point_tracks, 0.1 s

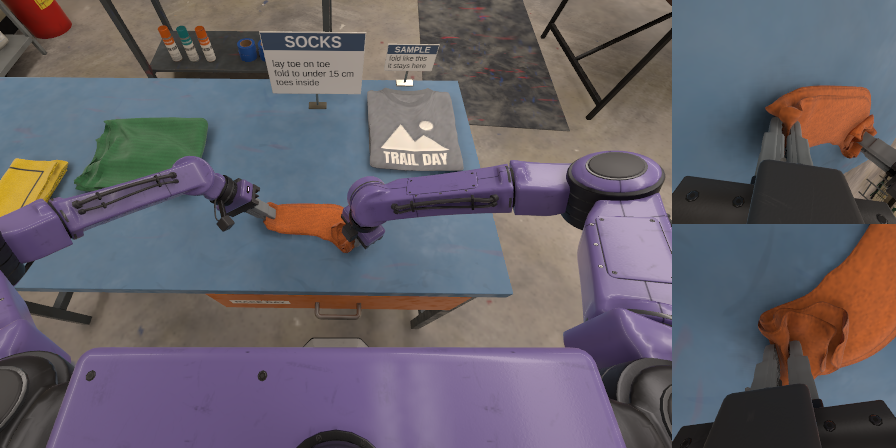R 53 36 743, -6 37 93, -58 -77 27, 13. L -175 -26 768, 58 35 74, 81 -30 -50, 7. Base. Head 0 63. Camera 1536, 0 -45 -89
0: (363.1, 218.9, 0.632)
1: (359.9, 242.5, 0.738)
2: (352.1, 232.2, 0.747)
10: (229.0, 193.6, 0.680)
11: (271.4, 211.5, 0.761)
12: (264.3, 214.7, 0.775)
base: (0.000, 0.000, 0.000)
head: (0.000, 1.100)

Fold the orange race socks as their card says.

0: (362.3, 218.5, 0.637)
1: (358.5, 241.1, 0.744)
2: (352.4, 233.0, 0.751)
10: (229.1, 193.4, 0.680)
11: (271.1, 211.4, 0.763)
12: (264.6, 214.4, 0.775)
